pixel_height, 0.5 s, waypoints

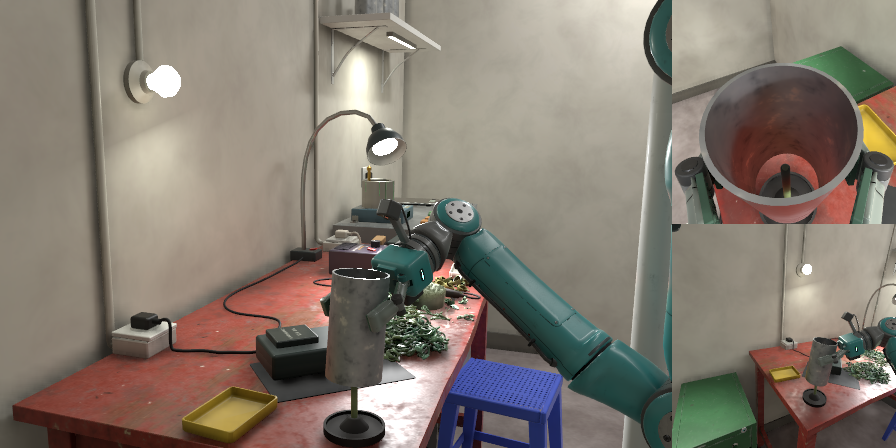R 19 244 765, -67 37 -64, -69 0 73, 74. Camera 413, 0 16 99, 100 0 0

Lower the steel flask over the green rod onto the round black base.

R353355109494501505486
